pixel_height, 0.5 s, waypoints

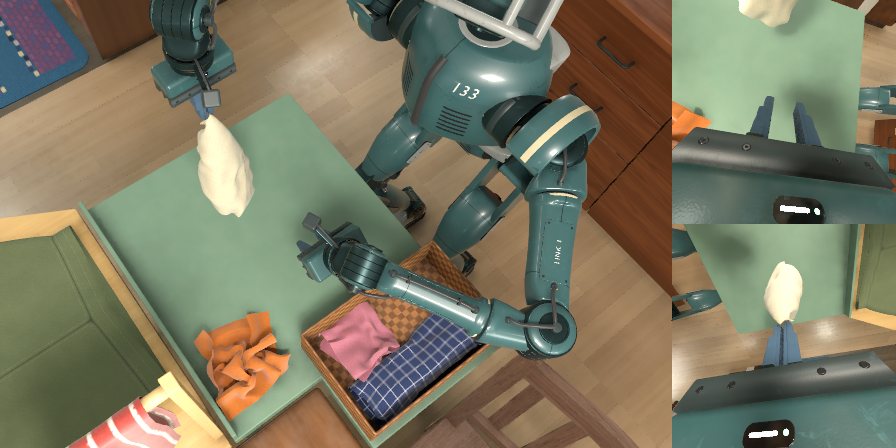R -171 862 594, 1 100 0, -79 0 -62, 2. L 1 1104 474, -40 75 53, 79 -1 61, 29. Base. Camera 1212, 4 91 42, 100 -4 0

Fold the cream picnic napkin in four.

R193122346500464501498 L311240108496500496500
